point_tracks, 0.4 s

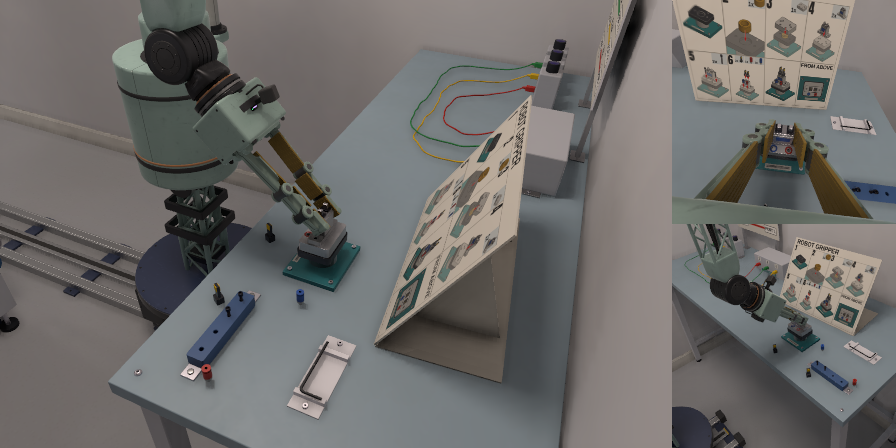R -27 -18 869, 63 75 21, -41 55 -73, 35. Camera 629, 2 -79 -61
0: (272.8, 158.2, 0.844)
1: (326.1, 204.1, 0.889)
2: (312.0, 221.4, 0.849)

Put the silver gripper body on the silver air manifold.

0: (273.0, 158.7, 0.845)
1: (327.7, 202.7, 0.894)
2: (310.5, 223.9, 0.845)
